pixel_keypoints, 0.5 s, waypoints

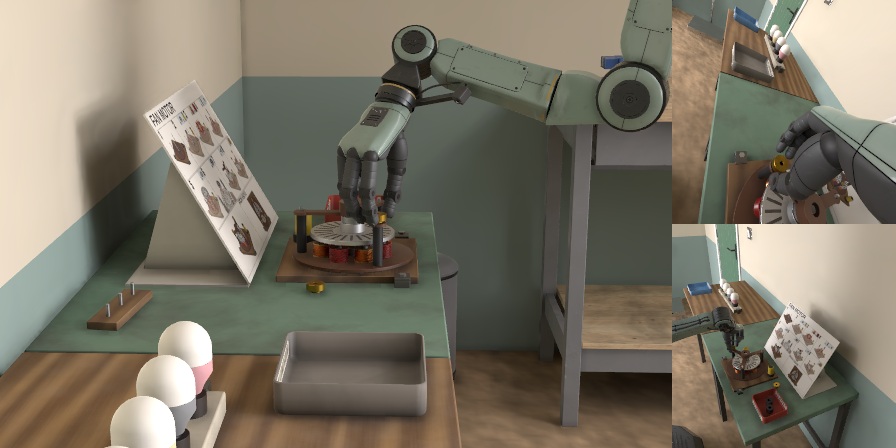R 64 -21 1725, 1 97 25, -64 19 -75, 34, tips 19 29 149, 31 82 150, 8 83 150, -14 48 80. Base. Camera 511, -1 -97 -25

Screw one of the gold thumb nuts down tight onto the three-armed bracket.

R540363500548474497532482503t500504500i500489500m500489500r500500500 B500500500
